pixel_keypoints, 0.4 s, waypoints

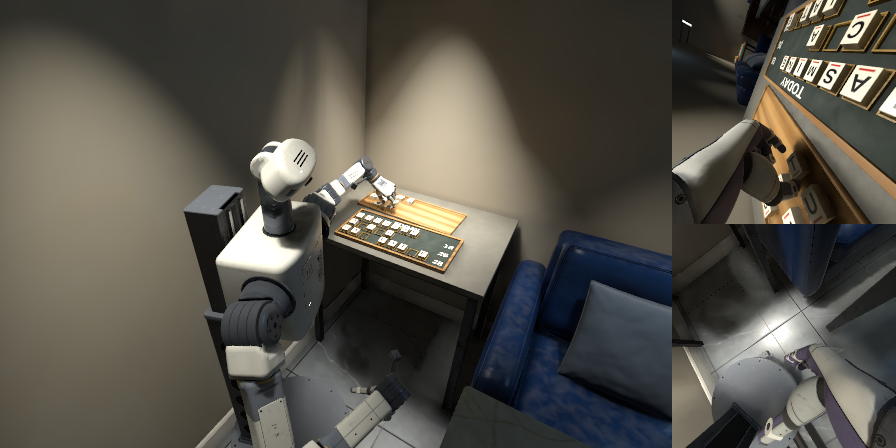R 96 523 1118, -64 30 71, 73 53 43, 96, tips 15 -12 123, 21 106 124, 4 106 125, -13 107 122, -28 104 102. L 248 -97 1744, 32 61 72, -71 -35 61, 28, tips 15 -17 124, 15 -77 125, 6 -44 74, -10 -40 66, -21 -39 60. Base. Camera 1672, -2 -84 -54

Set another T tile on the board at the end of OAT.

R560757500517746500543764500 L545445504548470501554473506t500496500i500503500m501500499r500500500l500500500 B500500500
